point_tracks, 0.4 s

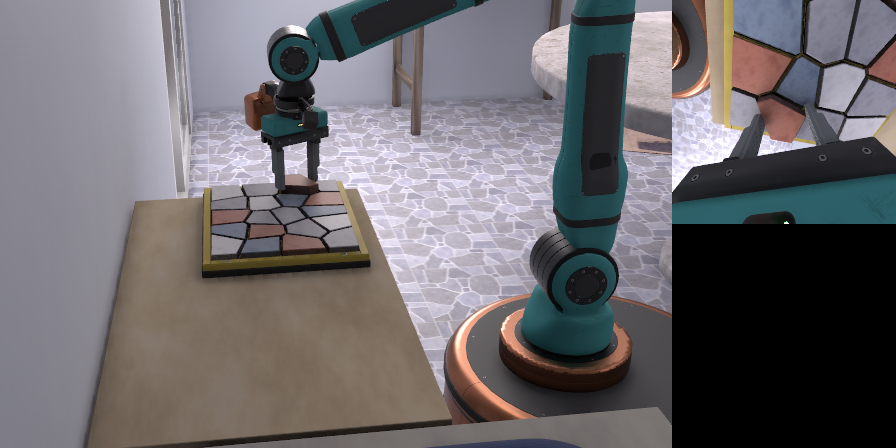R -70 -81 1562, 1 91 41, -83 24 -51, 57. Camera 1423, -1 -91 -41
0: (293.5, 112.6, 1.513)
1: (313.7, 172.9, 1.582)
2: (276.9, 182.1, 1.542)

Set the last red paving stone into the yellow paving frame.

0: (293.5, 117.6, 1.516)
1: (312.6, 177.8, 1.584)
2: (277.9, 186.6, 1.547)
